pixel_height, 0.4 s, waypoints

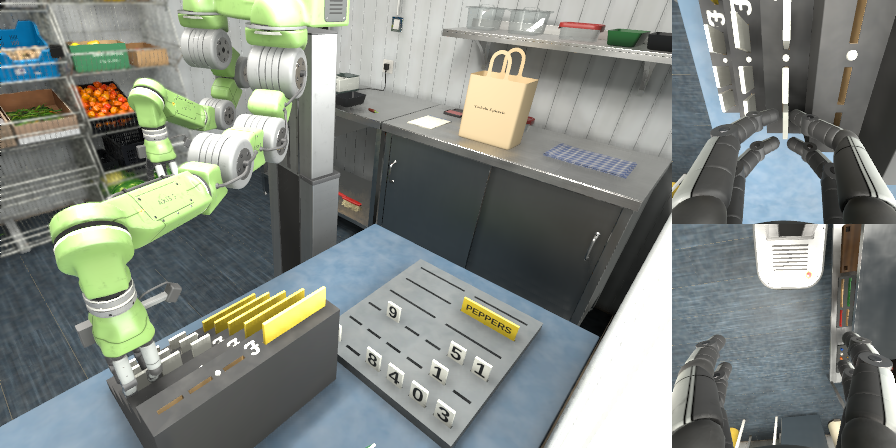R -464 515 1014, 0 100 0, 63 0 -78, 126, tips 18 -74 147, 18 74 147, -18 74 147, -18 -74 147. L -289 527 399, -2 100 0, 70 1 -72, 10, tips 18 13 147, 18 -13 147, -18 -12 146, -18 12 146. Base. Camera 678, 2 52 85, 100 -4 0

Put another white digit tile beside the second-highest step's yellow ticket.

R166187162 L136359190500493500505t500502500i500497500m500497500r500504501 B500500500
